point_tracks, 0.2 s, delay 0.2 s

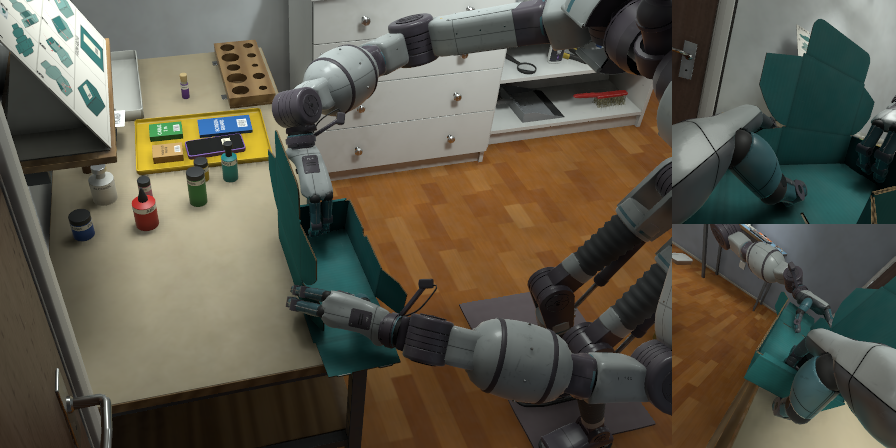R -43 -11 1647, -3 75 66, 23 65 -72, 37, tips 21 30 153, 30 87 155, 6 88 154. L -31 150 1478, -46 -8 88, 86 18 47, 78, tips 33 -13 153, 30 -113 155, 6 -111 154. Base. Camera 1913, 2 -75 -66
0: (316.5, 175.6, 1.568)
1: (312.9, 210.0, 1.667)
2: (318.4, 226.4, 1.626)
3: (0.021, 0.030, 0.153)
4: (0.030, 0.087, 0.155)
5: (0.006, 0.088, 0.154)
10: (348.3, 308.6, 1.372)
11: (340.9, 300.7, 1.501)
12: (298.1, 294.2, 1.455)
13: (0.033, -0.013, 0.153)
14: (0.030, -0.113, 0.155)
15: (0.006, -0.111, 0.154)
base: (0.000, 0.000, 0.000)

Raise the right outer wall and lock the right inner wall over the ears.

0: (315.3, 172.6, 1.563)
1: (311.9, 207.8, 1.662)
2: (317.4, 223.8, 1.621)
3: (0.022, 0.030, 0.153)
4: (0.030, 0.086, 0.155)
5: (0.006, 0.086, 0.154)
10: (348.0, 310.2, 1.381)
11: (341.8, 303.4, 1.512)
12: (295.7, 295.7, 1.461)
13: (0.021, -0.004, 0.154)
14: (0.030, -0.112, 0.155)
